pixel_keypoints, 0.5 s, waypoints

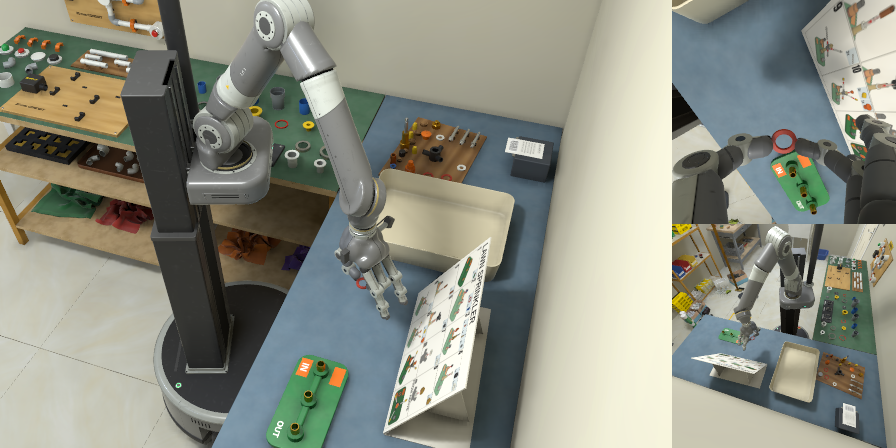R 65 140 1613, 3 72 70, 69 49 -53, 26, tips 0 -26 158, 30 100 173, 0 23 160, -30 100 174. Base. Camera 1413, 0 -70 -71

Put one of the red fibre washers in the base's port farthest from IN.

R486641428483685429493697434t500502499i500500500m500495498r500500500 B500500500
